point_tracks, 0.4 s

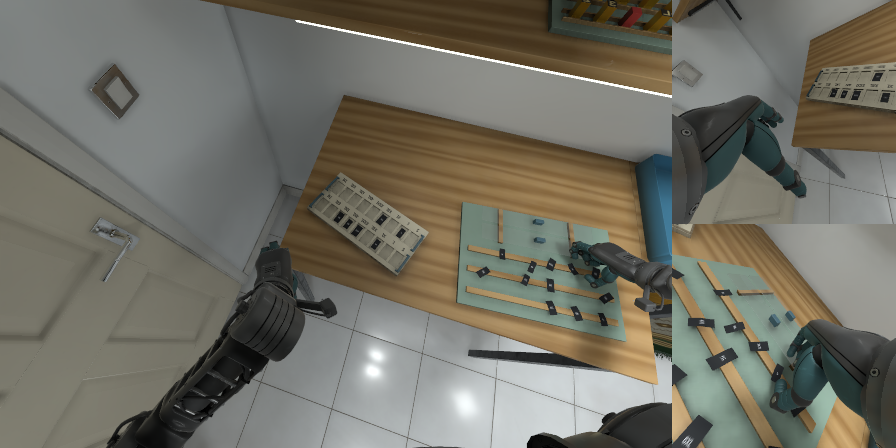R 650 117 735, 0 40 92, -26 -89 38, 26, tips 16 18 106, 16 75 108, 6 44 74, -10 40 66. L -101 113 580, 0 40 92, 27 88 -39, 96, tips 15 12 123, 21 -106 124, 4 -106 125, -13 -107 122. Base. Head -15 66. Camera 756, 0 -40 -92
0: (620.1, 253.4, 0.625)
1: (582.5, 274.8, 0.726)
2: (572.3, 258.6, 0.744)
3: (0.016, 0.018, 0.106)
4: (0.016, 0.075, 0.108)
5: (0.006, 0.044, 0.074)
6: (-0.010, 0.040, 0.066)
10: (276.1, 260.6, 0.470)
11: (292.9, 303.4, 0.558)
12: (282.0, 250.9, 0.603)
13: (0.015, 0.012, 0.123)
14: (0.021, -0.106, 0.124)
15: (0.004, -0.106, 0.125)
16: (-0.013, -0.107, 0.122)
base: (0.000, 0.000, 0.000)
head: (-0.269, 1.160)

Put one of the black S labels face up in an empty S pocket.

0: (611.0, 256.3, 0.645)
1: (575.7, 276.8, 0.747)
2: (566.0, 260.8, 0.764)
4: (0.016, 0.075, 0.107)
6: (-0.010, 0.041, 0.065)
